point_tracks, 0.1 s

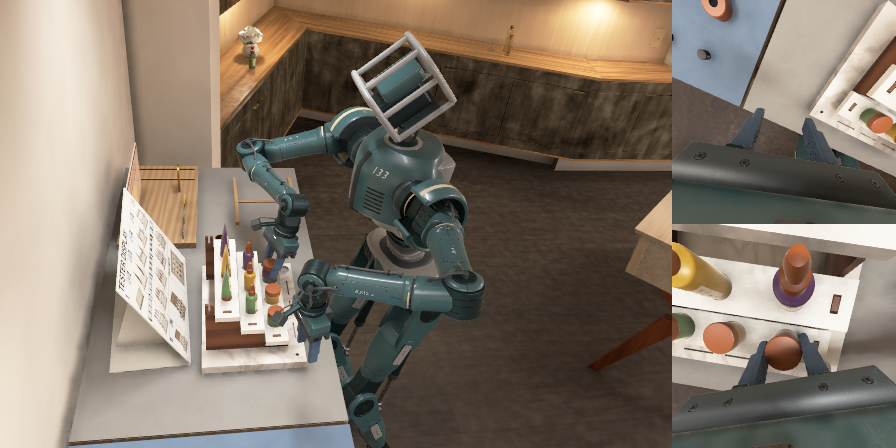R -185 124 1722, -36 83 43, -51 -56 65, 41. L -65 279 1398, -10 81 58, -41 -56 72, 54. Base. Camera 1188, 10 -81 -58
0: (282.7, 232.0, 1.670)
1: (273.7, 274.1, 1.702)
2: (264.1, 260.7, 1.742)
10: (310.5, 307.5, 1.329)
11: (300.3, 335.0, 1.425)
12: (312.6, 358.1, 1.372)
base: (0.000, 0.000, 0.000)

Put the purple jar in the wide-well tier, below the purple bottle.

0: (283.0, 232.5, 1.671)
1: (273.1, 273.4, 1.706)
2: (265.1, 262.3, 1.739)
10: (310.6, 307.5, 1.329)
11: (300.4, 335.0, 1.425)
12: (312.6, 358.1, 1.372)
